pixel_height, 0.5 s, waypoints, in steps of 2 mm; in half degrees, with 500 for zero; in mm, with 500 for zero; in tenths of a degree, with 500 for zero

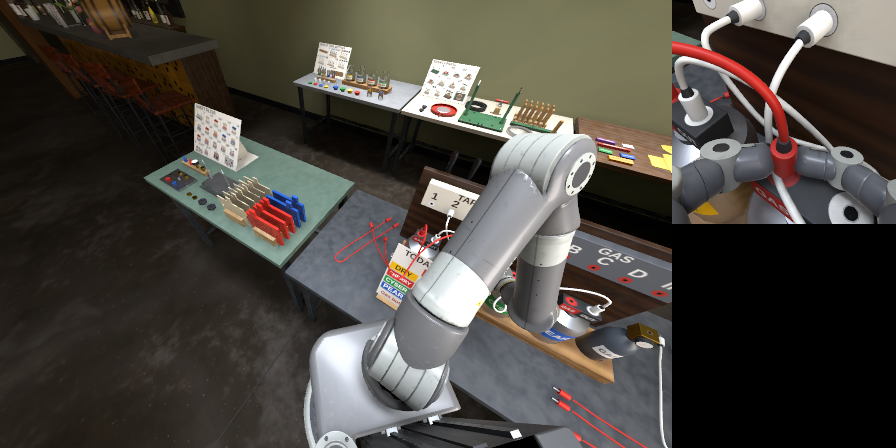R 463 677 438, -8 42 90, 99 10 4, 11, tips 0 -18 157, 30 95 176, 0 16 159, -30 108 171. Base. Camera 1669, 0 77 64, 100 0 0

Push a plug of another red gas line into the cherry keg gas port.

R465248498500500500489t500503498i500517490m500493496r500508494 B500500500
